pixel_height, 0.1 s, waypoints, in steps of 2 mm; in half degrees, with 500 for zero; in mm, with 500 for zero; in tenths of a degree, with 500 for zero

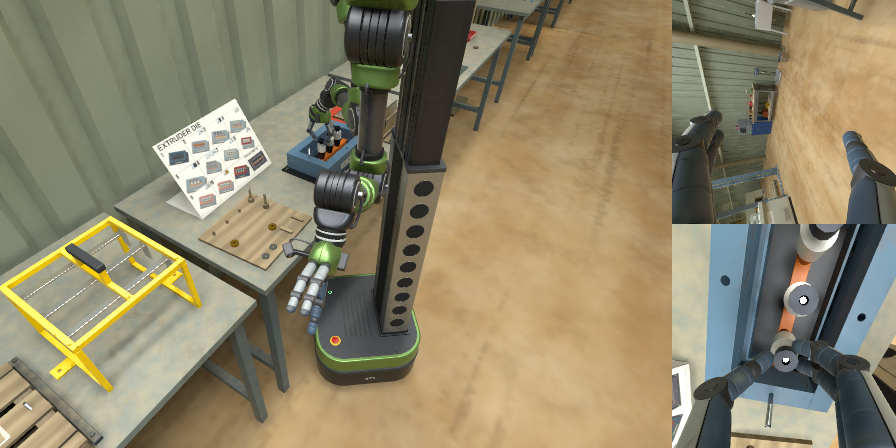R -55 876 1451, 3 100 1, 98 -2 -22, 20, tips 0 -19 145, 12 17 146, -12 19 146. L -47 600 400, -27 34 -90, 10 94 33, 126, tips 0 75 145, 12 -74 147, -12 -74 147. Base. Camera 1846, 1 68 73, 100 -1 0

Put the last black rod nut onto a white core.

R320139485500500500506t500497500i500505500m500502500 L306316623500500500500 B500500500
